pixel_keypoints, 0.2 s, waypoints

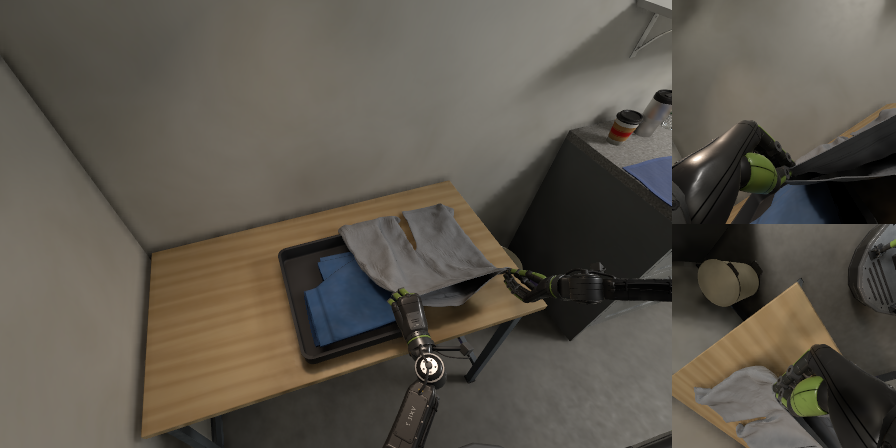R 531 145 1065, -51 -44 73, 17 79 59, 0, tips 14 46 123, 22 51 126, 4 51 126, -12 47 122, -27 48 109. L 189 204 982, -12 -13 98, 17 97 15, 0, tips 12 -43 123, 21 -48 125, 4 -52 127, -12 -47 122, -27 -49 109. Base. Camera 1029, -4 -66 -75

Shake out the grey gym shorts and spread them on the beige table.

R715617498677578498676585498t508539475i496473485m502485491r500501500l500500500 L584643496569624497568613497t510459473i496525485m501517490r500499500l500500500 B500500500
